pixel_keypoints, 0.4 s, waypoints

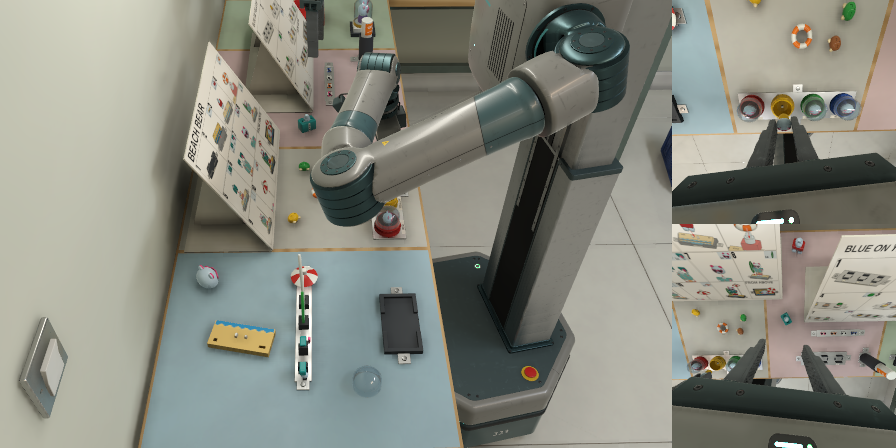R -47 -424 1527, -1 70 72, 14 -71 69, 68. L 116 -120 1443, 13 67 73, -16 -71 68, 27. Base. Camera 1061, 1 -69 -72

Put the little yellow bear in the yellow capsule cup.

R478158500476244500482215500 L544380521547431518550449521 B500500500
